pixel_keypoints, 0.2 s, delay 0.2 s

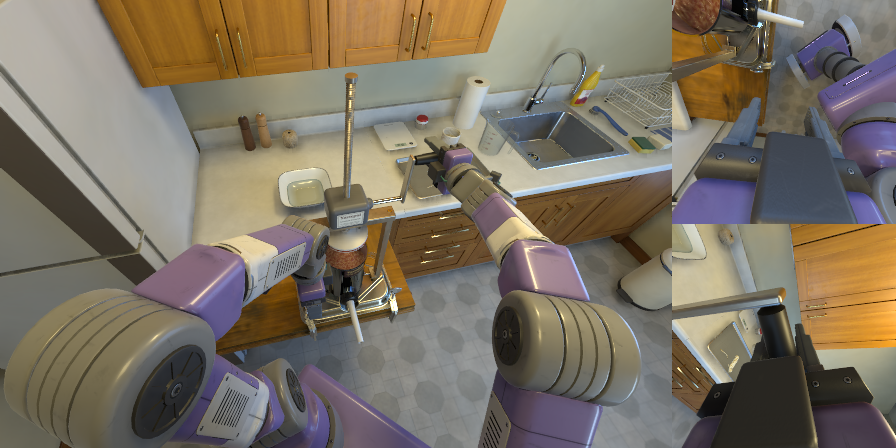R 226 -179 710, -24 -64 73, -3 -74 -67, 32. L -53 167 661, 0 63 78, 22 76 -61, 64. Camera 967, 0 -62 -78

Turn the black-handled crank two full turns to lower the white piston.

R620426497591407507596367489 L471569500
